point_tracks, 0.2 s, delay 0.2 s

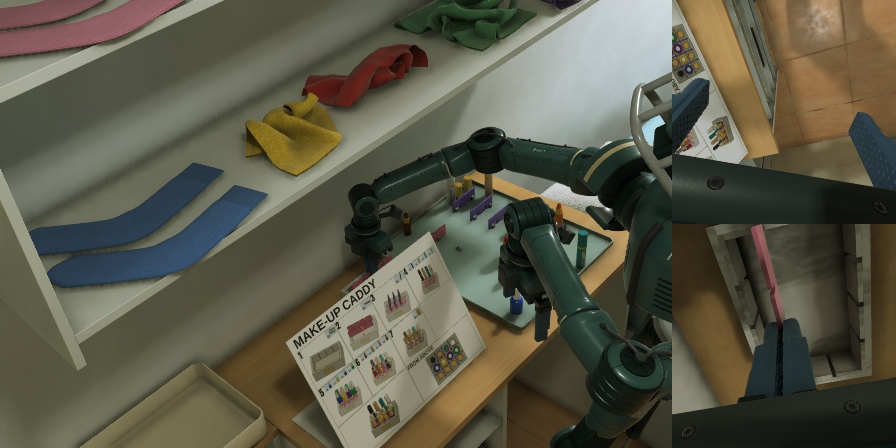R 87 110 1961, 12 79 61, 71 36 -60, 2. L 333 155 1436, 11 79 61, 28 56 -78, 110. Base. Camera 1362, -12 -79 -61
0: (366.3, 229.8, 1.888)
1: (367.6, 266.9, 1.968)
2: (374.4, 270.5, 1.954)
10: (525.5, 259.1, 1.363)
11: (541.4, 335.2, 1.385)
12: (507.1, 287.8, 1.487)
base: (0.000, 0.000, 0.000)

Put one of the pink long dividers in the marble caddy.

0: (366.9, 235.2, 1.898)
1: (368.5, 272.0, 1.977)
2: (374.7, 275.3, 1.965)
10: (525.4, 259.1, 1.363)
11: (541.3, 335.2, 1.385)
12: (507.0, 287.8, 1.486)
